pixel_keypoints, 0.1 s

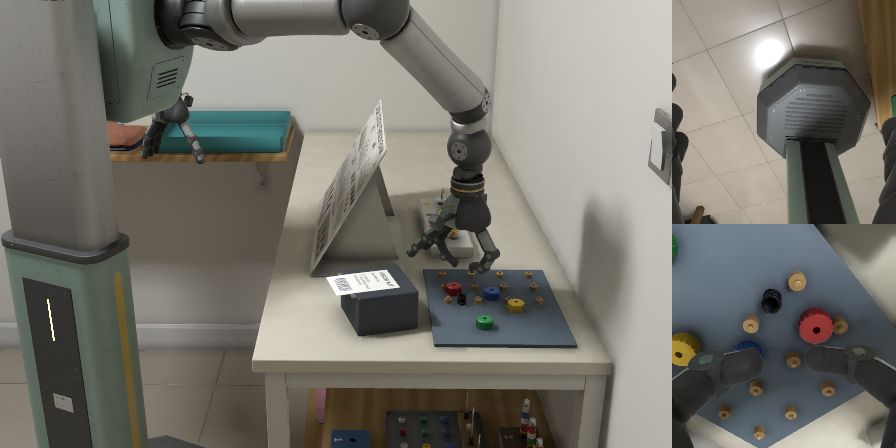R 234 82 1540, 1 93 37, -75 -24 62, 24, tips 0 -22 129, 23 102 129, 0 20 131, -23 102 129. L -403 -175 2089, 1 93 37, 90 16 -41, 126, tips 0 76 145, 23 -74 147, 0 -74 147, -23 -74 147. Base. Camera 721, -1 -93 -37

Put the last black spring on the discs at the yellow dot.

R627490493635586493615576494t500500500i500500500m500500500r500500500 L335324500363400500315389500 B500500500
